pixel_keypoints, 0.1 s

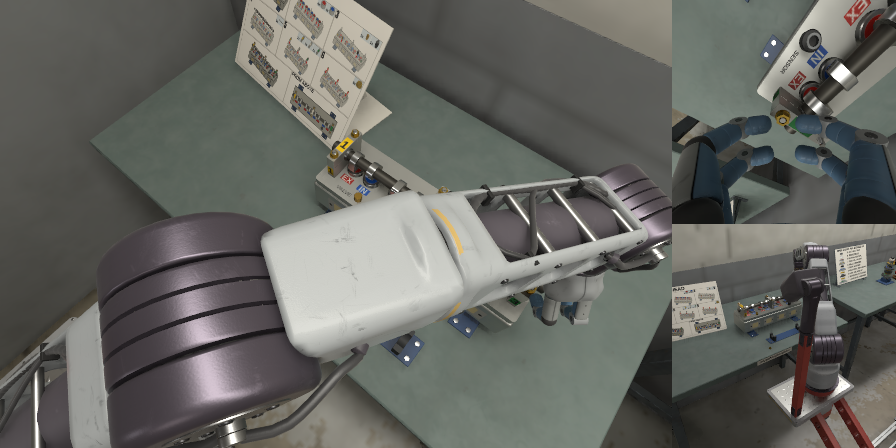R 321 97 583, 20 42 89, 1 -91 42, 23, tips 19 -19 131, 18 19 131, -18 19 130, -18 -19 130. Base. Camera 1639, -1 -42 -91

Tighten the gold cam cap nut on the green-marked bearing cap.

R732557503710599514696571505t500505500i500495500m500495500r500505500 B500500500
